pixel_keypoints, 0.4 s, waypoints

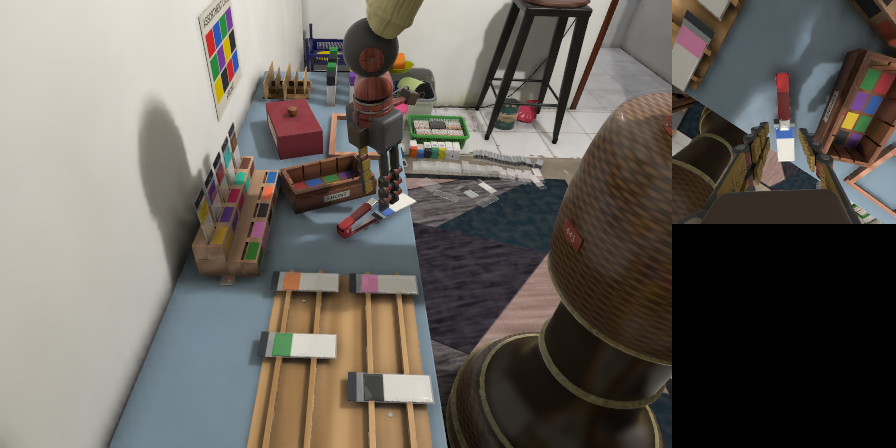R 80 -65 822, 11 70 71, -64 -50 59, 47. Camera 553, 0 -76 -65

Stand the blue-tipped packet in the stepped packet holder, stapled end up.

R533404535551486536527462534
